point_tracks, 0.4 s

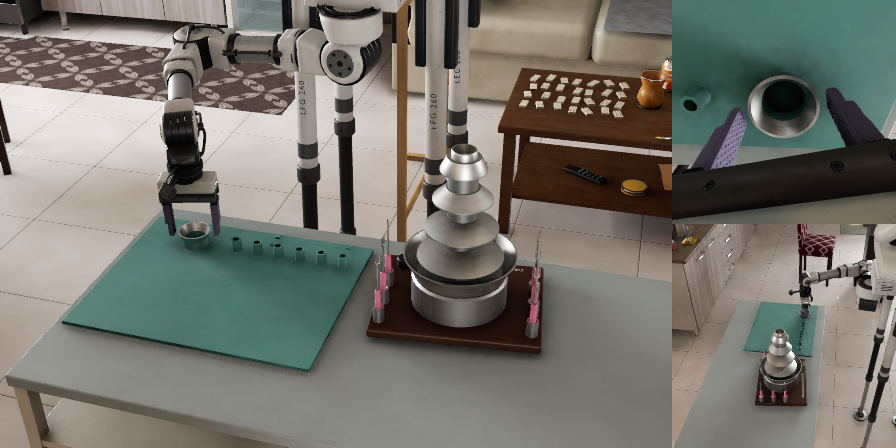R -286 9 1867, 4 85 53, -100 1 7, 80. Base. Camera 1024, -4 -85 -53
0: (185.7, 175.4, 1.804)
1: (217.8, 227.3, 1.864)
2: (168.9, 227.6, 1.871)
base: (0.000, 0.000, 0.000)

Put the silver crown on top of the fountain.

0: (185.7, 176.6, 1.805)
1: (207.9, 228.5, 1.866)
2: (178.6, 228.6, 1.871)
